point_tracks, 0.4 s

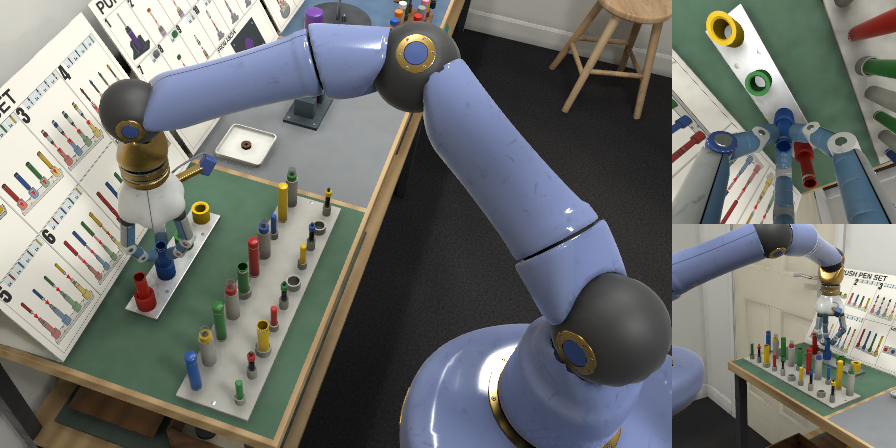R -253 34 915, -8 65 75, 21 75 -63, 14, tips 0 -15 146, 12 7 146, -14 7 146. Base. Camera 801, 7 -65 -75
0: (148.6, 189.5, 0.824)
1: (160.2, 237.9, 0.925)
2: (161.1, 255.8, 0.904)
3: (0.000, -0.015, 0.146)
4: (0.012, 0.007, 0.146)
5: (-0.014, 0.007, 0.146)
base: (0.000, 0.000, 0.000)

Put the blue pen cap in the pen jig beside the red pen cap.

0: (150.1, 176.1, 0.804)
1: (161.7, 224.8, 0.908)
2: (162.8, 247.6, 0.881)
3: (0.000, -0.019, 0.146)
4: (0.015, 0.009, 0.146)
5: (-0.017, 0.009, 0.146)
